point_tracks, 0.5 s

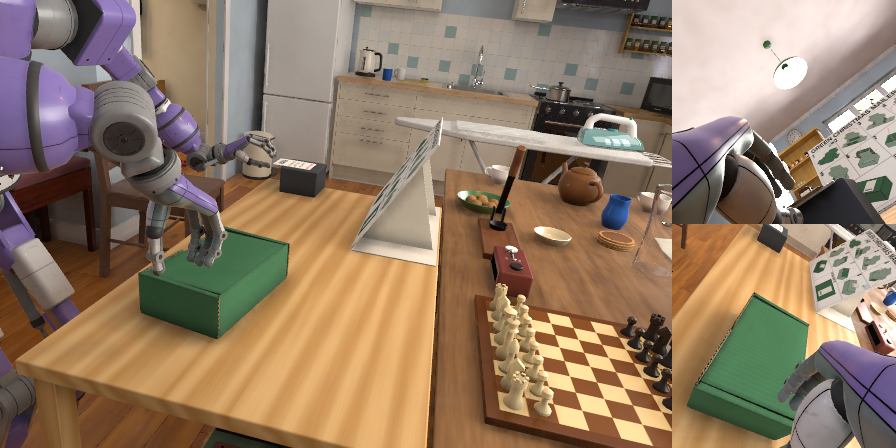R -223 50 680, -16 94 29, 51 -17 84, 47, tips 15 15 125, 21 78 125, 4 78 125, -12 78 122. L -202 -194 1449, 88 48 6, -46 81 37, 19, tips 15 -30 124, 21 -64 126, 4 -64 125, -13 -64 121. Base. Camera 1230, 11 -92 -36
0: (182.4, 175.3, 0.646)
1: (157.2, 264.1, 0.652)
2: (194.8, 252.9, 0.709)
3: (0.015, 0.015, 0.125)
4: (0.021, 0.078, 0.125)
5: (0.004, 0.078, 0.125)
6: (-0.012, 0.078, 0.122)
10: (231.8, 138.9, 1.442)
11: (264.8, 163.9, 1.456)
12: (270.2, 152.8, 1.442)
13: (0.015, -0.030, 0.124)
14: (0.021, -0.064, 0.126)
15: (0.004, -0.064, 0.125)
16: (-0.013, -0.064, 0.121)
base: (0.000, 0.000, 0.000)

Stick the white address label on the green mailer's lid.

0: (182.2, 175.3, 0.646)
1: (157.1, 264.0, 0.652)
2: (194.5, 252.9, 0.709)
3: (0.015, 0.016, 0.124)
4: (0.021, 0.078, 0.126)
10: (238.1, 139.7, 1.445)
11: (271.3, 163.8, 1.459)
12: (275.9, 154.4, 1.446)
13: (0.015, -0.034, 0.124)
14: (0.021, -0.061, 0.125)
15: (0.004, -0.062, 0.125)
16: (-0.013, -0.062, 0.121)
